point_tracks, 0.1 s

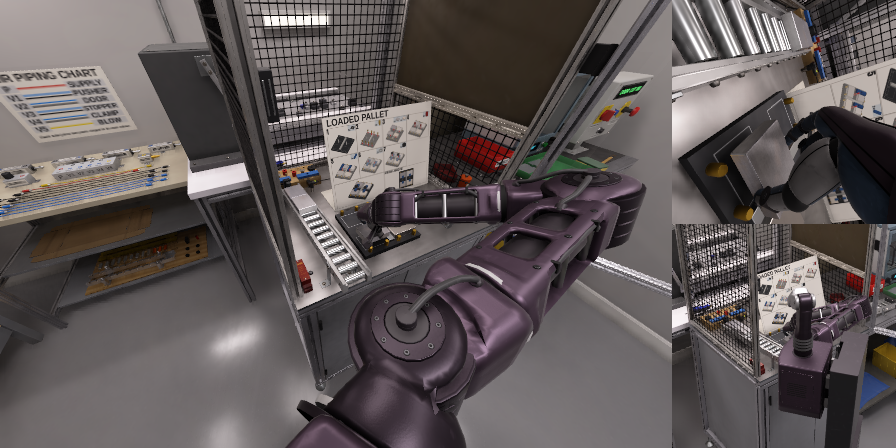R 106 14 643, 35 49 80, -59 -55 60, 36, tips 15 7 105, 14 73 105, 5 38 53, -8 36 47, -18 35 43. Base. Head -60 43. Camera 513, 0 -73 -68
0: (361.1, 204.3, 0.547)
1: (378.7, 233.4, 0.626)
2: (365.3, 222.4, 0.660)
3: (0.015, 0.007, 0.105)
4: (0.014, 0.073, 0.105)
5: (0.005, 0.038, 0.053)
6: (-0.008, 0.036, 0.047)
7: (-0.018, 0.035, 0.043)
base: (0.000, 0.000, 0.000)
head: (-1.050, 0.751)

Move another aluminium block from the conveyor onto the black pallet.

0: (360.4, 206.0, 0.551)
1: (376.1, 233.2, 0.634)
2: (366.4, 225.0, 0.659)
3: (0.017, 0.041, 0.097)
4: (0.016, 0.039, 0.098)
6: (-0.008, 0.035, 0.047)
